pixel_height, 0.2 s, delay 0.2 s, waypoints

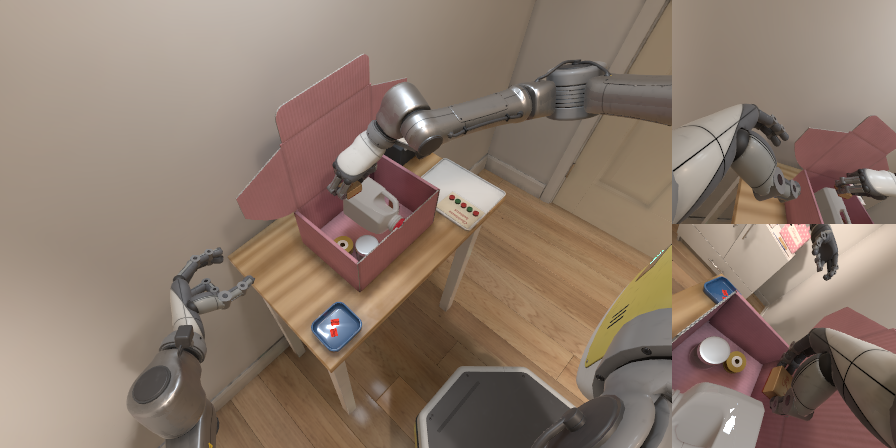R -26 675 599, -19 94 28, -81 1 -58, 40, tips 14 22 134, 26 78 135, 7 78 135, -11 47 60. L -241 575 332, 57 34 75, 80 0 -60, 65, tips 12 -10 134, 26 -91 136, 7 -91 135, -11 -43 71. Base. Camera 860, -7 81 59, 100 9 0

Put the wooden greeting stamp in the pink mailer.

R331205135500486501485t501517497i499491499m500492498r500500500 L230268284500500500501t500499500i500500500m500500500r500500500 B500500500
